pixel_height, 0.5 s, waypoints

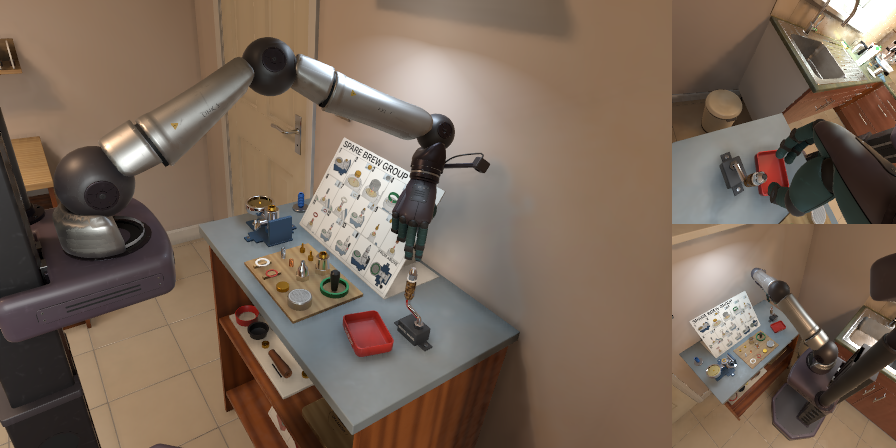R 195 496 788, 3 100 6, -36 6 -93, 32, tips 15 24 124, 23 70 125, 6 71 126, -10 40 66, -21 39 59. Base. Camera 713, 3 49 87, 100 -6 0

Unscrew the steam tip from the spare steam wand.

R414257193499510501501t500500500m500500499r500500500l500500500 B500501500
